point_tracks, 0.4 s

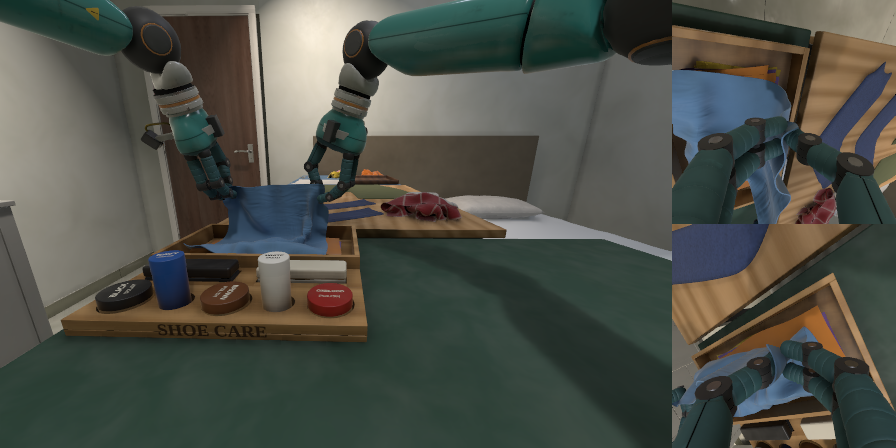R -25 -57 480, -30 84 46, 82 47 -32, 0, tips 0 -8 145, 12 5 145, -12 6 145. L -209 -62 483, 16 76 63, -7 -62 78, 0, tips 0 9 145, 12 -5 144, -12 -6 145. Base. Head 0 15. Camera 985, 0 -97 -26
0: (341.8, 128.9, 0.425)
1: (317.8, 190.5, 0.483)
2: (326.3, 195.1, 0.477)
3: (0.000, -0.008, 0.145)
4: (0.012, 0.005, 0.145)
5: (-0.012, 0.006, 0.145)
10: (192.8, 127.3, 0.408)
11: (226.6, 187.6, 0.491)
12: (223.8, 193.1, 0.475)
13: (0.000, 0.009, 0.145)
14: (0.012, -0.005, 0.144)
15: (-0.012, -0.006, 0.145)
base: (0.000, 0.000, 0.000)
head: (-0.001, 0.262)

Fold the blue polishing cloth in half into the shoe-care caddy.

0: (342.3, 136.2, 0.416)
1: (317.2, 198.3, 0.473)
2: (326.1, 203.0, 0.467)
3: (0.000, -0.007, 0.144)
4: (0.012, 0.004, 0.144)
5: (-0.012, 0.004, 0.144)
10: (189.5, 136.1, 0.398)
11: (224.5, 196.2, 0.481)
12: (221.6, 202.1, 0.465)
13: (0.000, 0.007, 0.145)
15: (-0.012, -0.005, 0.144)
